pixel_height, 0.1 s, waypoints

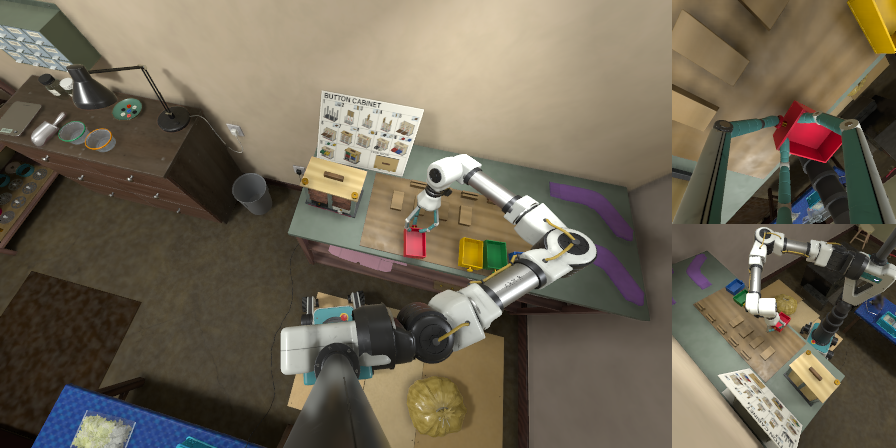R 316 952 345, -6 96 -28, -9 -28 -96, 32, tips 0 -16 200, 21 14 199, -21 14 200. Base. Camera 1031, 0 94 35, 100 0 0

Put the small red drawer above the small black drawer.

R400227090509460508486t500513496i500491499m501491499 B500500500
